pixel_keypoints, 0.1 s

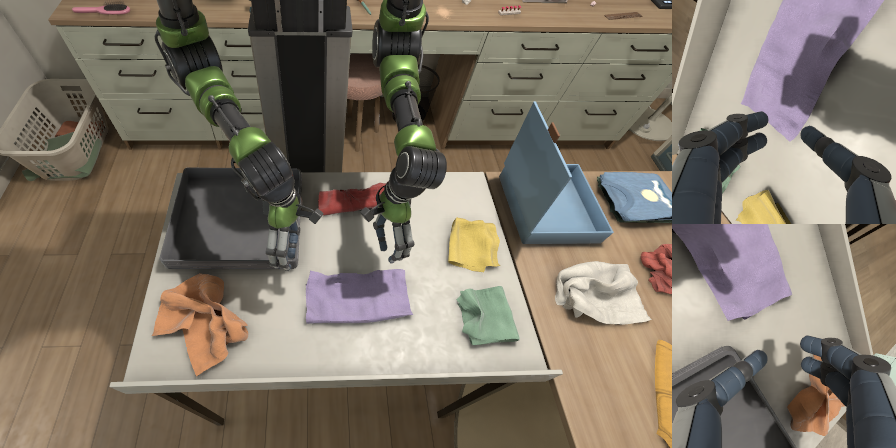R -108 74 841, -1 90 43, -28 41 -87, 32, tips 0 -25 145, 12 24 146, -12 24 146. L 125 61 881, 0 88 48, -47 -43 77, 32, tips 0 25 146, 12 -24 147, -12 -24 146. Base. Camera 868, 3 -55 -83

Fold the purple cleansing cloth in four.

R433480485444545489428565485t500500499i500501500m500500500 L551473486537533491555551493t500501500i500499500m500499500 B500500500
